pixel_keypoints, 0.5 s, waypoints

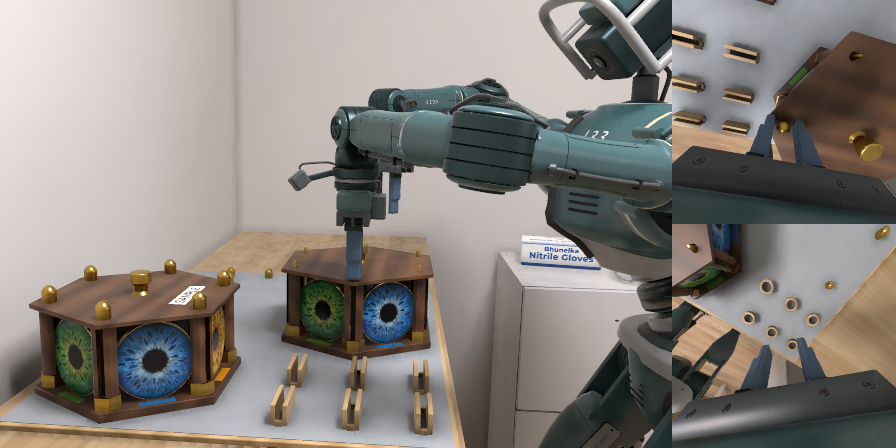R 102 -36 1354, -1 99 17, -67 -13 73, 36. L 27 67 983, -1 99 17, 9 -16 98, 27. Base. Camera 373, 1 -99 -17

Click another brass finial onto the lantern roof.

R509438536519525538498519533 L523401479522517484520528474 B500500500
